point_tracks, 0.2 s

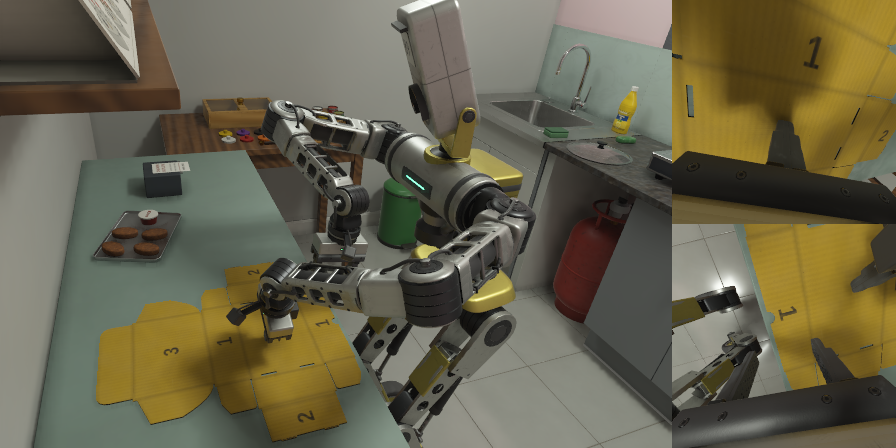R -12 135 1096, -20 88 44, -92 -2 -39, 70. L -141 234 1037, -20 65 74, -29 -76 58, 0. Base. Camera 742, 7 -87 -49
0: (340.8, 237.0, 1.044)
1: (347.9, 282.5, 1.114)
2: (310.8, 283.9, 1.078)
10: (274.9, 303.7, 0.948)
11: (267.5, 329.2, 1.042)
12: (269.5, 337.6, 1.031)
base: (0.000, 0.000, 0.000)

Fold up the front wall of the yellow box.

0: (349.0, 239.1, 1.054)
1: (355.6, 284.1, 1.125)
2: (319.2, 285.5, 1.089)
10: (288.7, 304.5, 0.961)
11: (281.0, 329.8, 1.055)
12: (283.2, 338.1, 1.043)
